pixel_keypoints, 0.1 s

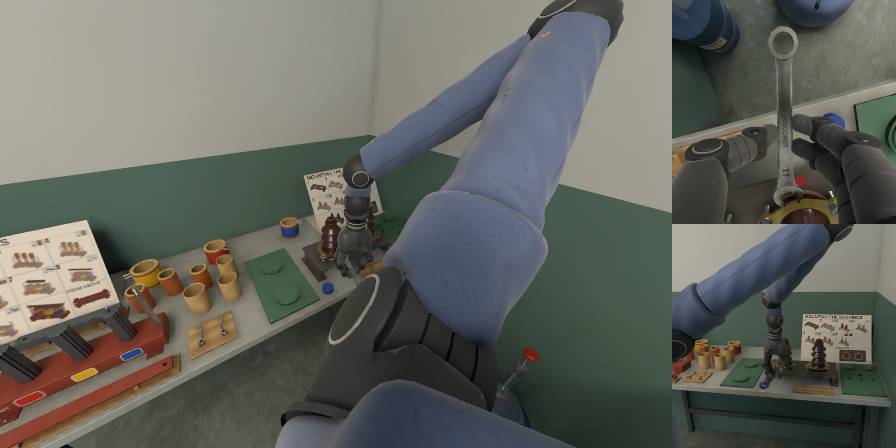R 59 160 783, -1 85 52, -97 11 -20, 11, tips 0 -16 176, 15 16 177, -15 19 177. Base. Head -68 32. Camera 642, 0 -85 -53

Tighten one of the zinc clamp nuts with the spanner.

R534515540531556534526558533t500525488i500479491m500481492 B500500500 E501500
